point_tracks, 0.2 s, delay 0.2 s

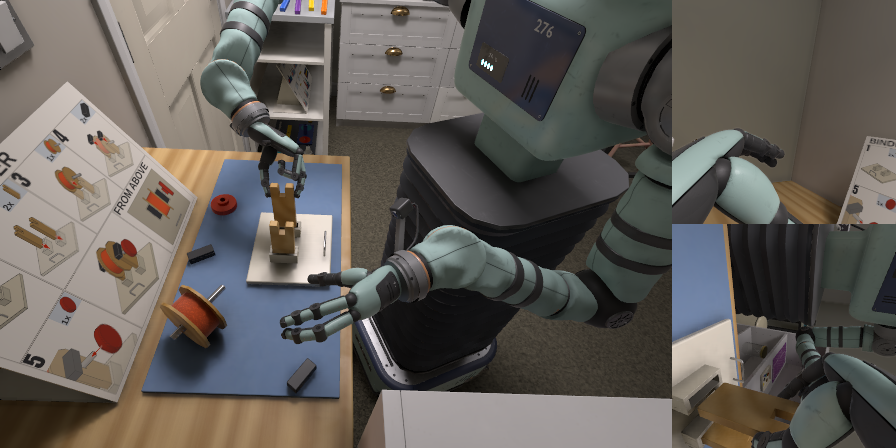R -90 -56 608, -1 100 1, 100 1 0, 22, tips 14 15 104, 13 62 106, 5 38 53. L -39 91 425, -95 15 28, 21 -36 91, 81, tips 13 10 103, 18 -89 104, 3 -89 105. Base. Camera 548, 4 -66 -75
0: (283.2, 119.9, 0.608)
1: (270.1, 189.9, 0.608)
2: (294.9, 190.2, 0.608)
3: (0.014, 0.015, 0.104)
4: (0.013, 0.062, 0.106)
5: (0.005, 0.038, 0.053)
10: (403.5, 289.4, 0.391)
11: (313.9, 277.7, 0.470)
12: (289.0, 325.2, 0.379)
13: (0.013, 0.010, 0.103)
14: (0.018, -0.089, 0.104)
15: (0.003, -0.089, 0.105)
base: (0.000, 0.000, 0.000)

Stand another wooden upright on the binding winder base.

0: (284.3, 119.8, 0.605)
1: (275.6, 190.4, 0.613)
2: (291.4, 190.7, 0.613)
3: (0.014, 0.023, 0.103)
4: (0.013, 0.053, 0.104)
10: (403.4, 289.4, 0.391)
11: (313.7, 277.6, 0.470)
12: (288.9, 325.1, 0.379)
